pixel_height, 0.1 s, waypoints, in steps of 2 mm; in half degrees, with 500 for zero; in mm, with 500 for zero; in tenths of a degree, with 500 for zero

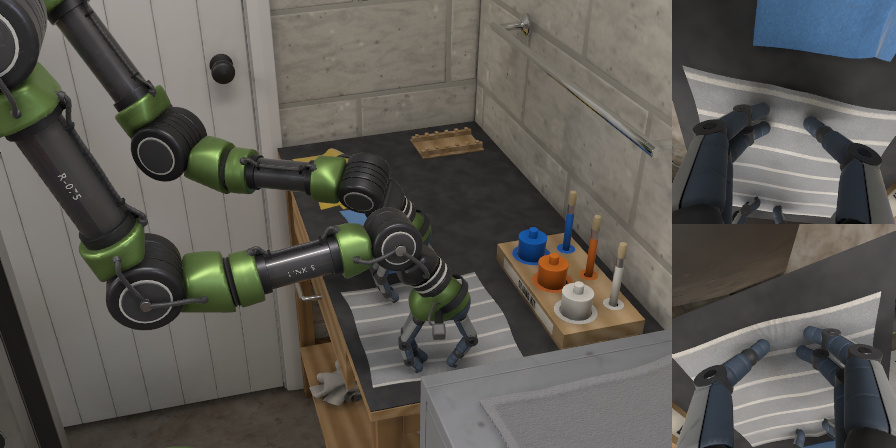R 119 832 930, -1 100 0, -100 -1 3, 32, tips 0 -24 146, 12 30 147, -12 20 146. L 82 832 1115, -1 100 0, 96 1 28, 36, tips 0 30 145, 12 -24 147, -12 -22 147. Base. Camera 1649, -2 53 85, 100 5 0

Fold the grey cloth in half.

R435359407499500501491t500505500i500500500m500494500 L403288407500499500495t500500500i500501499m500506500 B500499500
